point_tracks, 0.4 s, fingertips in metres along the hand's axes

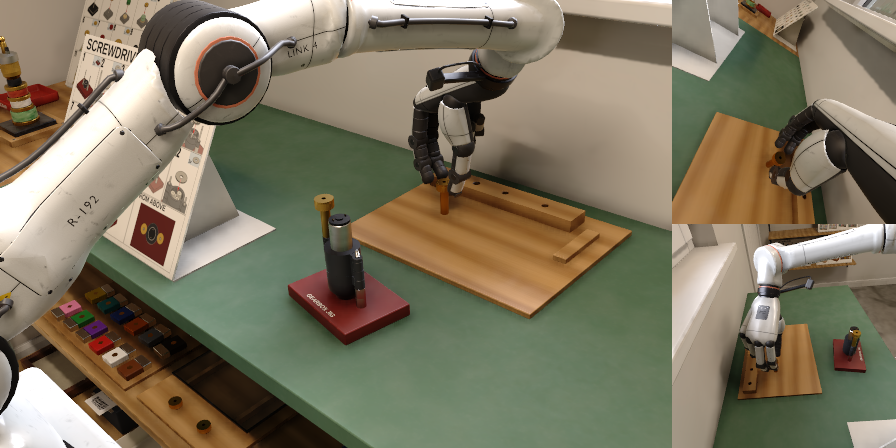R 164 -72 1117, 6 87 49, -43 -42 80, 34, tips 22 38 177, 34 94 178, 9 94 178, -14 57 94, -30 56 85. Base. Camera 566, -8 -87 -49
0: (444.1, 99.7, 1.058)
1: (453.4, 182.1, 1.095)
2: (433.8, 168.8, 1.139)
3 thumb: (0.022, 0.038, 0.177)
4 index: (0.034, 0.094, 0.178)
5 middle: (0.009, 0.094, 0.178)
6 ring: (-0.014, 0.057, 0.094)
7 little: (-0.030, 0.056, 0.085)
base: (0.000, 0.000, 0.000)

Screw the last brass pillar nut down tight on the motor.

0: (443.9, 102.4, 1.060)
1: (453.2, 184.3, 1.098)
2: (434.0, 171.2, 1.141)
3 thumb: (0.022, 0.040, 0.177)
4 index: (0.034, 0.092, 0.178)
5 middle: (0.009, 0.093, 0.178)
